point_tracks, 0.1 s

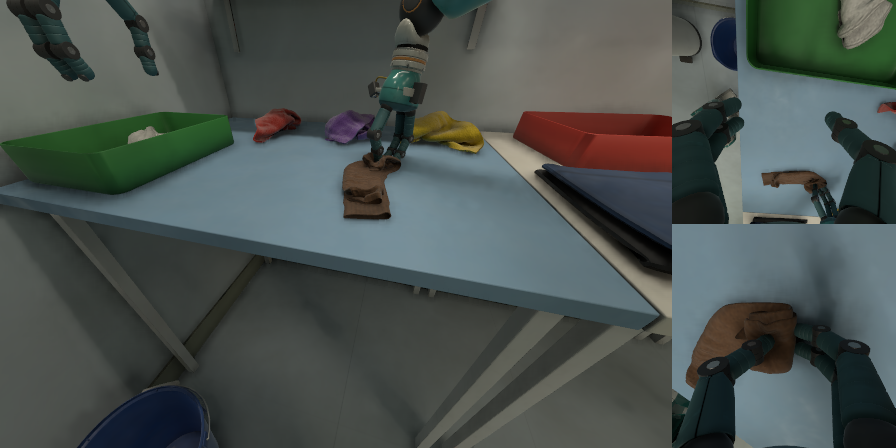R 102 -141 466, -15 87 47, 77 -20 61, 20, tips 0 -19 145, 12 18 146, -12 18 146. L -303 -219 307, 0 81 58, 17 -58 80, 90, tips 0 54 145, 12 -53 147, -12 -53 147. Base. Head -20 35. Camera 175, 0 -81 -58
0: (400.7, 88.8, 0.409)
1: (377.6, 155.3, 0.454)
2: (389.9, 155.0, 0.478)
3: (0.000, -0.019, 0.145)
4: (0.012, 0.018, 0.146)
5: (-0.012, 0.018, 0.146)
10: (49.8, -75.6, 0.237)
11: (147.9, 63.3, 0.351)
12: (69.8, 63.8, 0.263)
13: (0.000, 0.054, 0.145)
14: (0.012, -0.053, 0.147)
15: (-0.012, -0.053, 0.147)
base: (0.000, 0.000, 0.000)
head: (-0.349, 0.619)

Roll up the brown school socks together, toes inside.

0: (399.5, 90.8, 0.410)
1: (377.7, 157.0, 0.456)
2: (388.0, 156.8, 0.476)
3: (0.000, -0.015, 0.145)
4: (0.012, 0.014, 0.146)
5: (-0.012, 0.014, 0.146)
10: (50.2, -75.5, 0.238)
11: (148.2, 63.2, 0.352)
12: (70.0, 63.6, 0.264)
